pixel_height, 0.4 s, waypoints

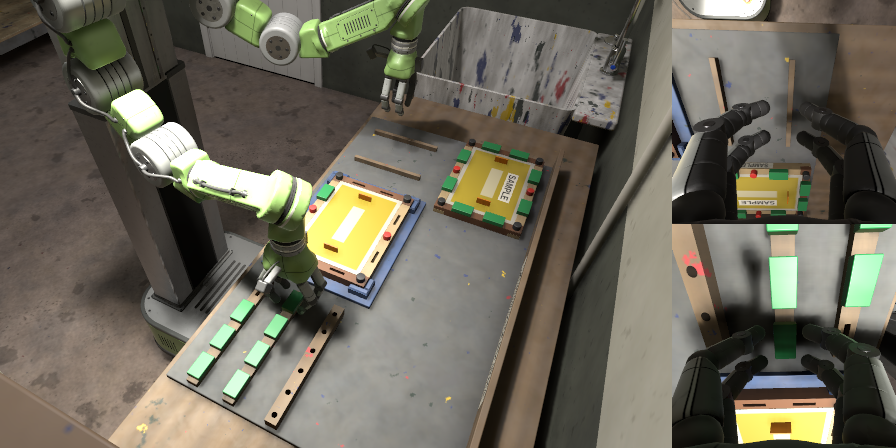R -79 763 539, 0 100 0, -89 -1 45, 38, tips 18 -27 146, 18 27 146, -18 27 146, -18 -27 146. L 160 683 1076, 0 100 0, 45 0 89, 30, tips 18 23 146, 18 -23 146, -18 -23 147, -18 23 147. Base. Camera 813, 0 72 69, 100 0 0

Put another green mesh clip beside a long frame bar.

R293296047500500500499t500501500i500499500m500499500r500501500 L397103130500500500501t500501500i500499500m500500500r500500500 B500500500
